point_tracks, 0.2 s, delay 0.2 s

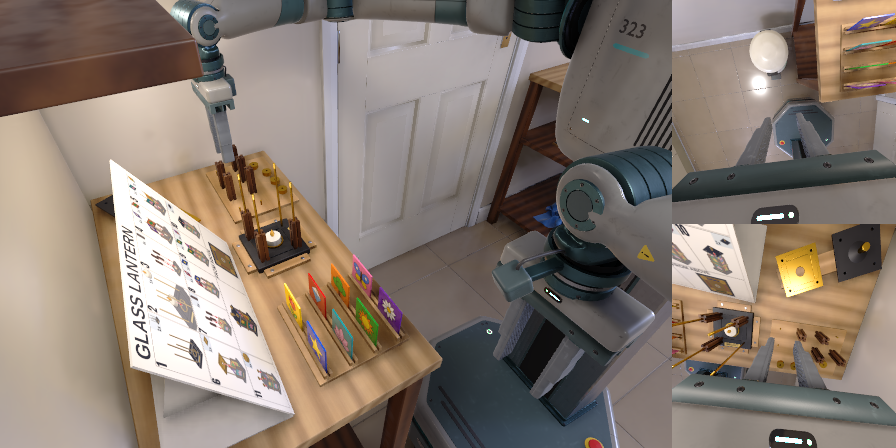R -243 -158 876, 1 76 65, -50 -56 66, 36. L 226 173 486, 1 75 66, -50 -57 65, 46. Base. Camera 630, -1 -75 -66
0: (212.1, 97.9, 0.797)
1: (227.8, 156.5, 0.857)
2: (219.5, 145.0, 0.894)
10: (557.1, 304.2, 0.407)
11: (501.0, 345.0, 0.507)
12: (544.8, 388.2, 0.464)
base: (0.000, 0.000, 0.000)

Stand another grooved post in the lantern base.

0: (212.8, 112.8, 0.864)
1: (227.0, 166.1, 0.925)
2: (219.3, 155.0, 0.961)
10: (557.4, 304.1, 0.406)
11: (501.2, 345.0, 0.507)
12: (545.1, 388.3, 0.464)
